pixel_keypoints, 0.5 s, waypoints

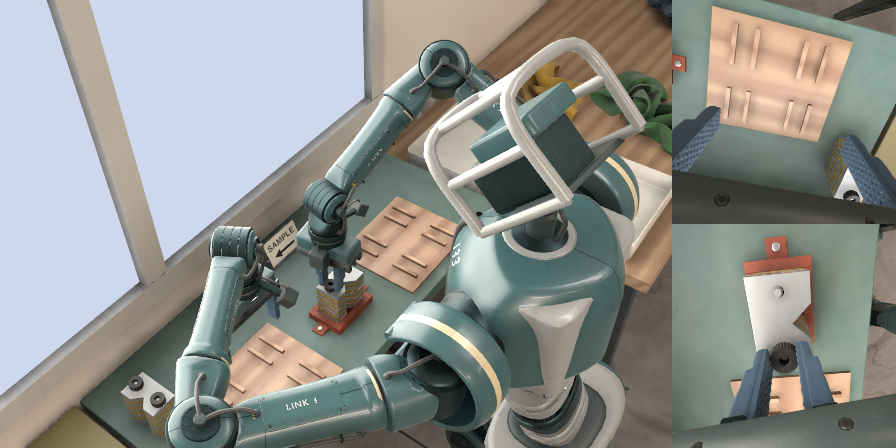R -9 108 1478, 4 71 70, 86 33 -38, 23. L -144 184 1310, 4 72 70, -61 57 -55, 110. Base. Camera 1220, -4 -71 -70

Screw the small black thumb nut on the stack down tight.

R490518500480590491509579508 L405592500 B500500500
